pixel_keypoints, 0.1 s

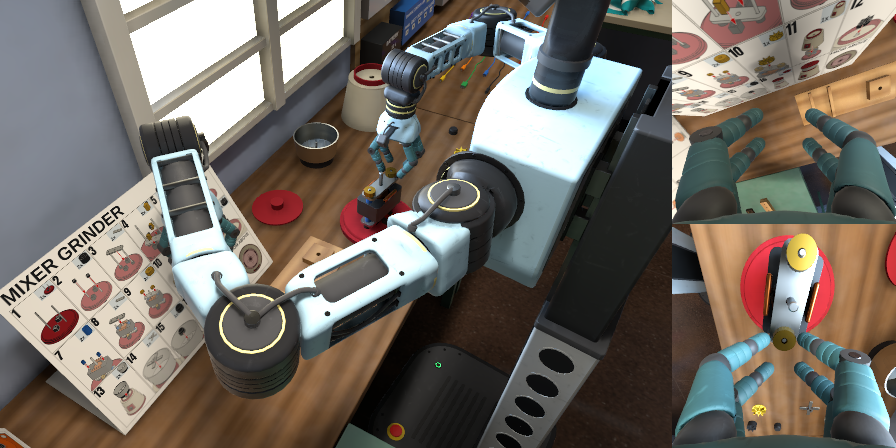R 128 -128 1093, 0 71 71, -88 -34 34, 27, tips 19 -22 131, 19 22 131, -19 19 130, -19 -19 130. L -215 53 820, 1 71 70, 76 -46 46, 43, tips 19 30 131, 19 -30 131, -19 -29 131, -19 30 131. Base. Camera 815, 0 -71 -70

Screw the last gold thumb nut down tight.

R556339502563407512540412491t500499500i500501501m500503501r500497501 L352465500386532501350562499t500500500i500500500m500501500r500500500 B500500500
